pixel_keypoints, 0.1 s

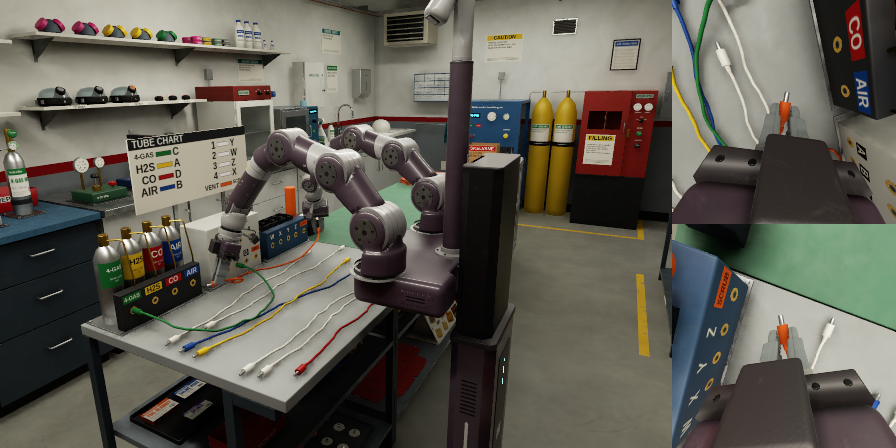R -68 17 1870, 9 76 64, 100 -8 -4, 15. L -342 160 1395, -28 95 13, -53 -27 81, 15. Base. Camera 623, -2 -96 -28

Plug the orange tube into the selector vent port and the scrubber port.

R481467503480504501486503503 L406515530397567537398572545 B500500500
